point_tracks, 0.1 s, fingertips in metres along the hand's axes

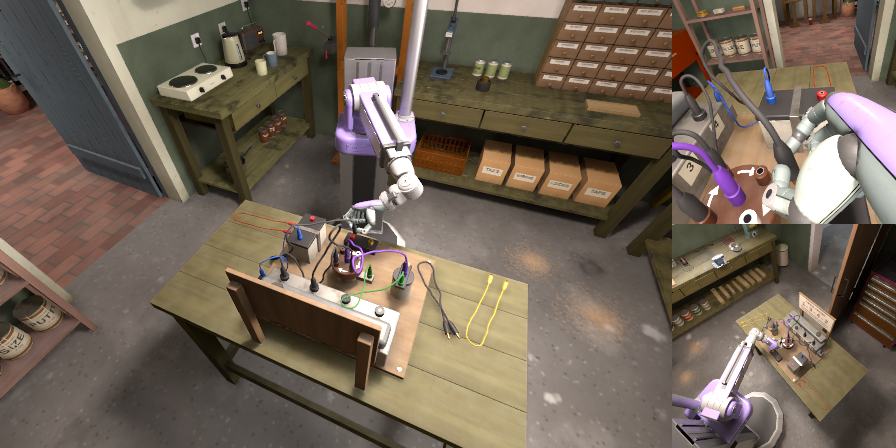R 58 27 1018, -37 92 7, -83 -37 41, 0, tips 18 34 104, 18 61 105, 7 33 70, -8 28 64, -17 31 56. Base. Camera 1762, -2 -69 -72
0: (366.6, 197.0, 1.009)
1: (355.3, 232.3, 1.014)
2: (350.1, 229.9, 1.022)
3 thumb: (0.018, 0.034, 0.104)
4 index: (0.018, 0.061, 0.105)
5 middle: (0.007, 0.033, 0.070)
6 ring: (-0.008, 0.028, 0.064)
7 little: (-0.017, 0.031, 0.056)
base: (0.000, 0.000, 0.000)

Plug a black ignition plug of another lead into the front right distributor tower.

0: (365.1, 198.5, 1.010)
1: (353.6, 233.6, 1.011)
2: (348.4, 231.3, 1.019)
3 thumb: (0.018, 0.039, 0.101)
4 index: (0.020, 0.053, 0.101)
6 ring: (-0.008, 0.029, 0.063)
7 little: (-0.017, 0.031, 0.057)
